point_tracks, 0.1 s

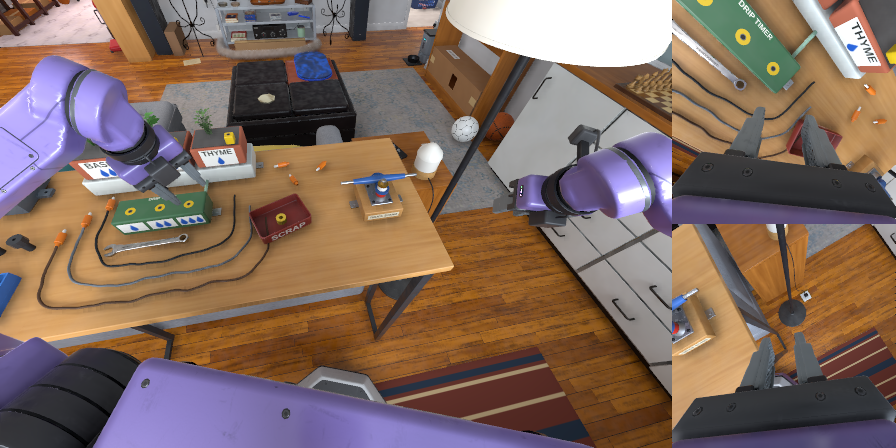R 337 -33 484, 5 9 99, 99 14 -7, 28. L -297 -71 492, 1 35 94, 69 -68 25, 48. Base. Head 10 54. Camera 514, 2 -57 -82
0: (560.5, 192.7, 0.365)
1: (495.5, 204.1, 0.486)
2: (521.1, 207.5, 0.483)
10: (139.3, 148.3, 0.379)
11: (198.8, 175.9, 0.500)
12: (169.5, 198.1, 0.483)
base: (0.000, 0.000, 0.000)
head: (0.167, 0.942)

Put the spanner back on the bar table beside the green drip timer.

0: (560.5, 193.1, 0.365)
1: (495.4, 204.3, 0.486)
2: (521.0, 207.7, 0.483)
10: (186.2, 149.8, 0.391)
11: (239.6, 174.1, 0.510)
12: (205.3, 186.8, 0.506)
